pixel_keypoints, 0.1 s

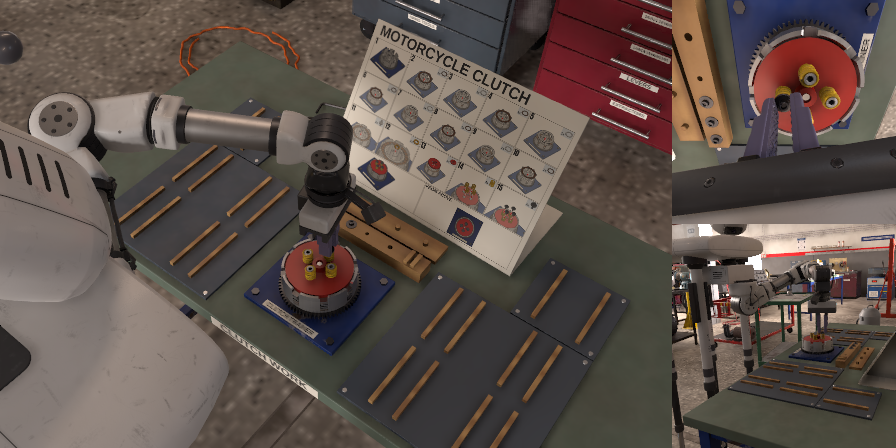R -12 32 1195, 0 65 76, -40 69 -60, 14. Base. Camera 1026, 0 -65 -76

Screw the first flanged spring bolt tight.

R491454502494523498489536505 B500500500
